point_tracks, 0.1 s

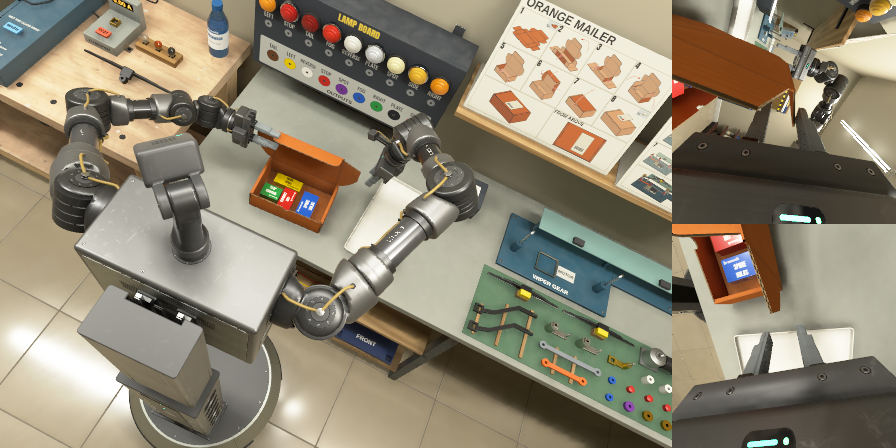R 106 -139 1455, -43 36 82, 35 -78 52, 35. L -176 -240 1402, 92 40 -1, 24 -58 -77, 35. Base. Camera 1369, 18 -45 -88
0: (392.0, 157.0, 1.356)
1: (367.9, 182.9, 1.440)
2: (373.5, 169.5, 1.469)
10: (235.5, 122.8, 1.403)
11: (275.2, 132.3, 1.380)
12: (272.4, 146.0, 1.423)
base: (0.000, 0.000, 0.000)

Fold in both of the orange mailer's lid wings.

0: (390.7, 157.0, 1.356)
1: (366.8, 182.9, 1.441)
2: (372.6, 169.4, 1.470)
10: (225.5, 115.4, 1.402)
11: (264.0, 128.7, 1.380)
12: (261.1, 141.2, 1.425)
